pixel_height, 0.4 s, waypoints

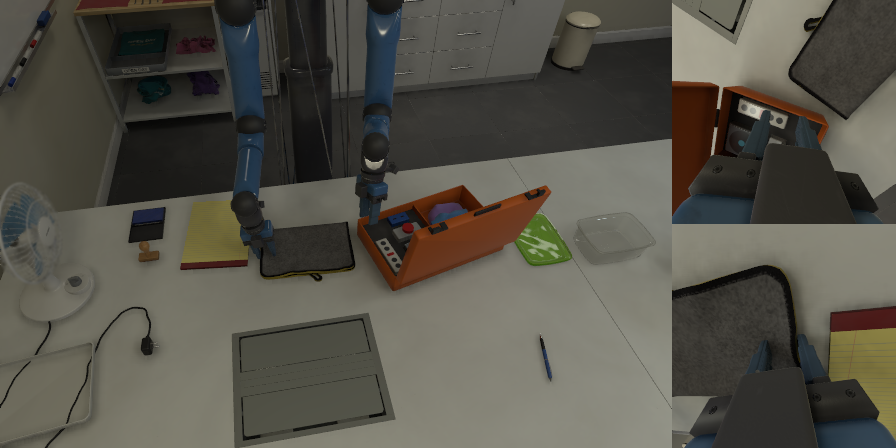R -229 1165 944, 16 99 1, -98 16 -10, 39. L 93 1006 951, -5 96 -27, -51 21 84, 38. Base. Camera 1182, 0 74 67, 100 0 0

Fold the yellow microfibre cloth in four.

R266252014501499499487 L368216175500500500501 B500501500
